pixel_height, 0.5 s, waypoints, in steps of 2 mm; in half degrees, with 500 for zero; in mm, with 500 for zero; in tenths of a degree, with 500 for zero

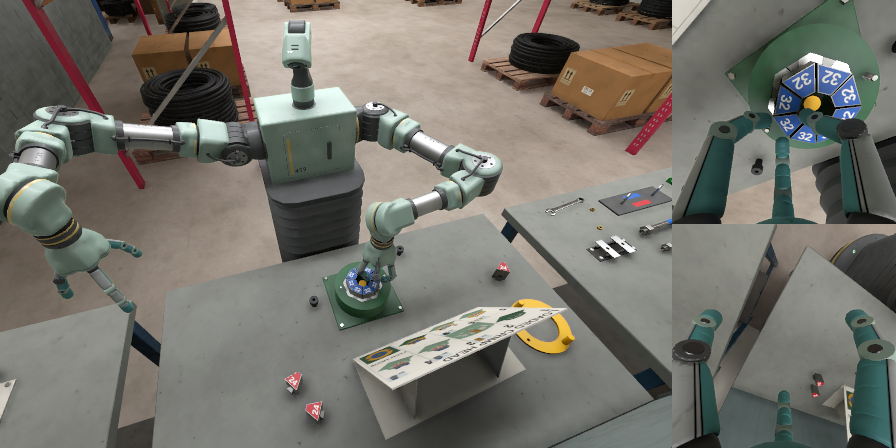R -480 549 347, 0 100 0, 95 0 30, 142, tips 0 -82 147, 71 41 147, -71 41 147. L 119 754 505, 1 100 0, -96 1 -29, 35, tips 0 29 148, 19 -14 147, -20 -14 147. Base. Camera 1702, 0 73 69, 100 0 0

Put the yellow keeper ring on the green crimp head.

R110282576500500500500 L404266501500481500516t500505498i510496499m491497499 B500500500
